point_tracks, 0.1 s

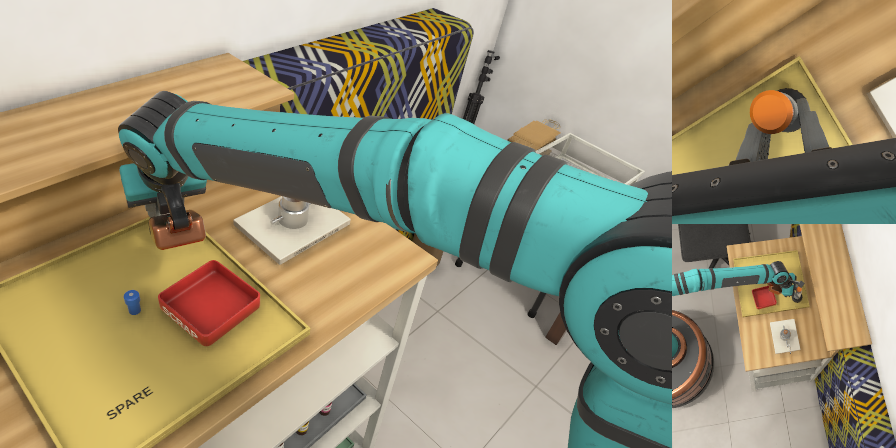R -276 -29 842, -29 36 89, 90 -21 38, 29. Camera 1438, 10 -75 -65
0: (163.3, 171.8, 0.735)
1: (147.1, 208.1, 0.832)
2: (178.3, 202.0, 0.851)

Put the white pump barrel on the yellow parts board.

0: (165.0, 183.4, 0.748)
1: (157.8, 216.1, 0.851)
2: (170.6, 213.5, 0.859)
